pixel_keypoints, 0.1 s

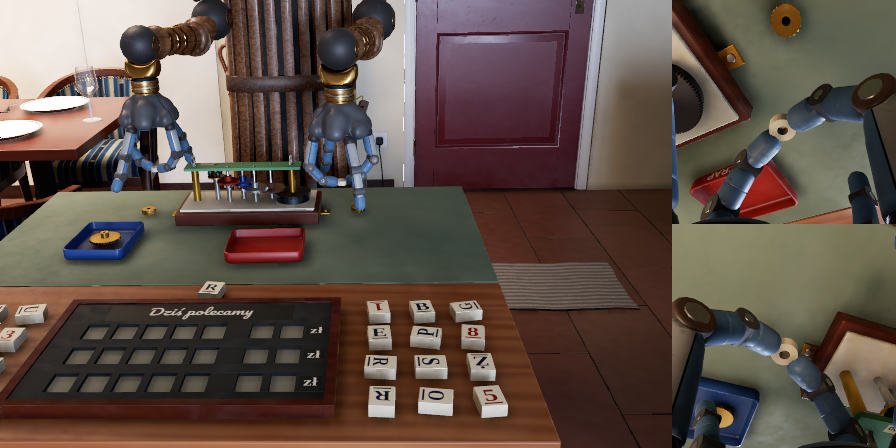R -410 -121 1644, 3 93 38, 87 16 -46, 15, tips 0 -17 162, 117 0 177, 0 18 162, -123 0 175. L 12 -83 1524, 3 92 38, 95 -14 27, 16, tips 0 17 162, 124 0 174, 0 -18 162, -115 0 177. Base. Camera 1337, -3 -93 -37

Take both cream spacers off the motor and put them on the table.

R309365516312439513318441517t500505497i500500500m500493496r494500495 L514385502521465500511467503t500496497i505500496m500507495r499500500 B500500500
